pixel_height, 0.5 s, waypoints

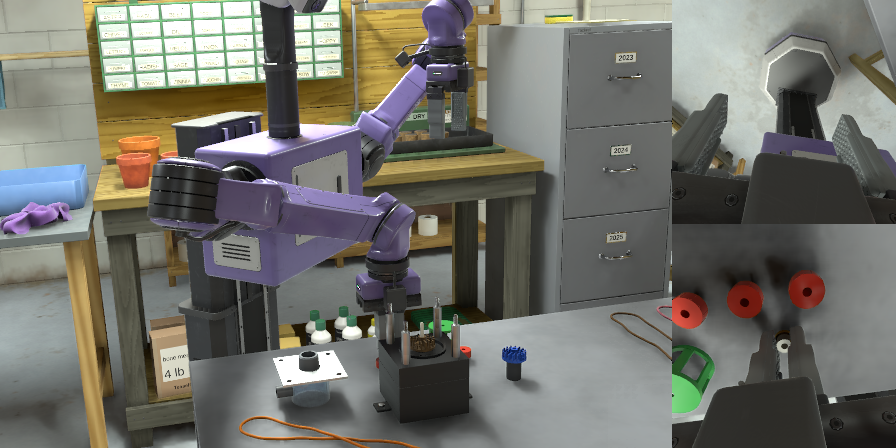R 66 532 1192, 0 100 0, -97 0 -23, 12. L 205 228 1513, 0 100 0, -51 0 -86, 94. Base. Camera 550, -1 26 97, 100 4 0

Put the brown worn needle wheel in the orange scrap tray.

R389340029500501499517 L447127321 B500500500
